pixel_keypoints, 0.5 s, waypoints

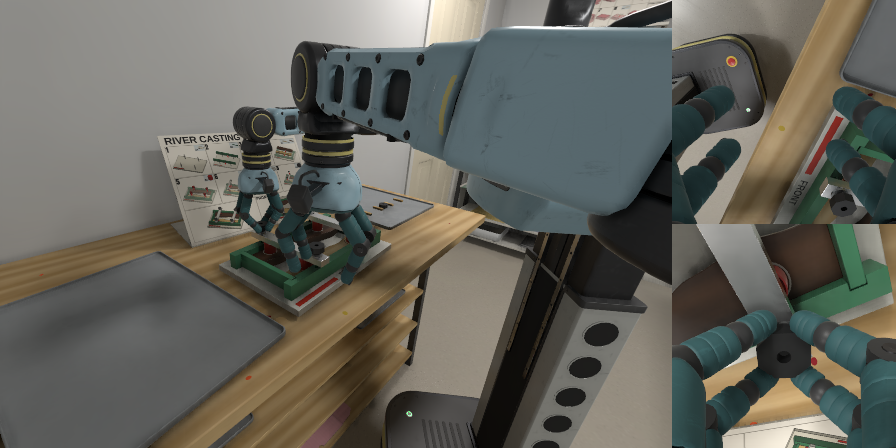R -174 0 695, -4 92 39, -88 16 -46, 7, tips 19 -12 130, 19 11 130, -19 12 130, -19 -11 130. L -15 51 403, -4 92 39, -95 -15 28, 56, tips 19 36 131, 19 -36 131, -19 -36 131, -19 36 131. Base. Camera 376, 4 -92 -39

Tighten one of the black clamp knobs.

R421423500427500482422497517t500507497i500487494m500487494r500512494 L490424500462547501517564498i500500500m500500500r500500500 B500500500
